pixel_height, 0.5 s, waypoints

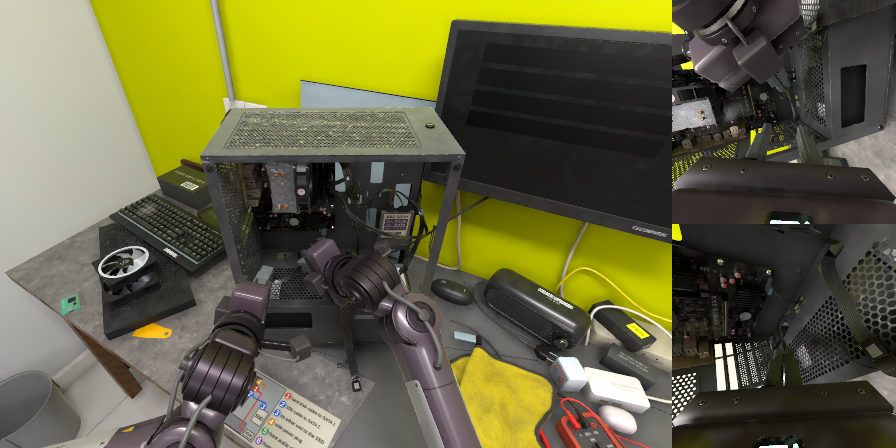R -59 465 466, -53 50 68, 46 85 -27, 3. L -125 438 393, 5 29 96, -23 93 -27, 36. Base. Head 0 38. Camera 680, 0 61 79, 100 0 0

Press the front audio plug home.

R305263215500500500497 L263288225491478452500
